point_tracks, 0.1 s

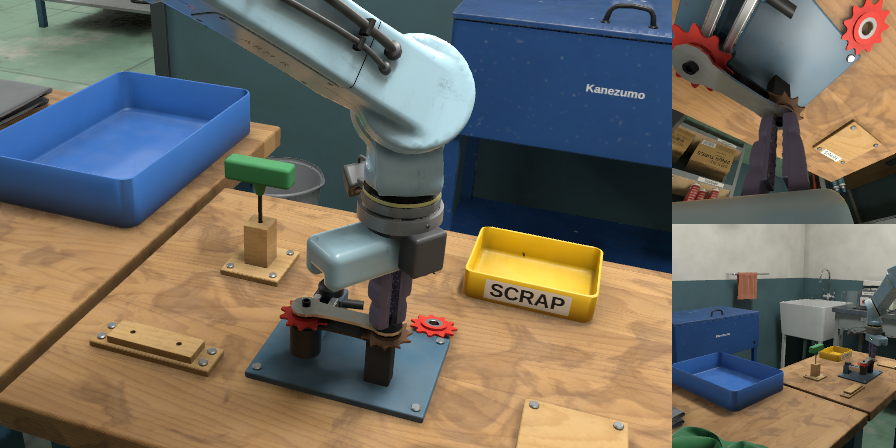R 48 74 668, -4 87 48, 84 -24 49, 7. Camera 1272, 4 -88 -48
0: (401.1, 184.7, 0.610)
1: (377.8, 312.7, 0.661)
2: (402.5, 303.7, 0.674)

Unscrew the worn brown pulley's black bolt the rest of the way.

0: (399.5, 183.6, 0.612)
1: (383.9, 312.6, 0.662)
2: (393.5, 301.2, 0.677)
